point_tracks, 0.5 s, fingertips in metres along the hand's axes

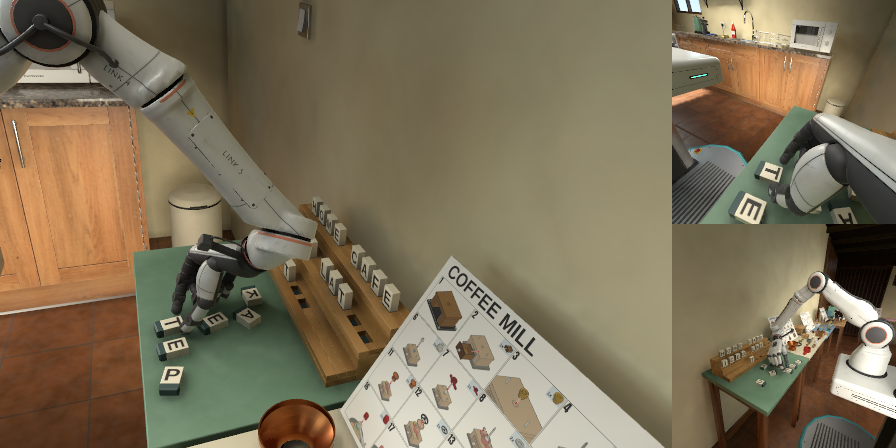R -283 167 925, -49 85 21, -48 -46 74, 20, tips 21 38 176, 22 96 179, 9 61 105, -14 57 94, -30 56 84. Base. Camera 620, 8 -89 -46
0: (210.3, 259.6, 0.899)
1: (184.8, 320.1, 0.910)
2: (179.3, 307.3, 0.940)
3 thumb: (0.021, 0.038, 0.176)
4 index: (0.022, 0.096, 0.179)
5 middle: (0.009, 0.061, 0.105)
6 ring: (-0.014, 0.057, 0.094)
7 little: (-0.030, 0.056, 0.084)
base: (0.000, 0.000, 0.000)

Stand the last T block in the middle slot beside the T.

0: (210.0, 261.4, 0.901)
1: (184.9, 321.8, 0.912)
2: (179.5, 309.2, 0.941)
3 thumb: (0.022, 0.039, 0.176)
4 index: (0.022, 0.093, 0.178)
6 ring: (-0.014, 0.057, 0.093)
7 little: (-0.031, 0.056, 0.084)
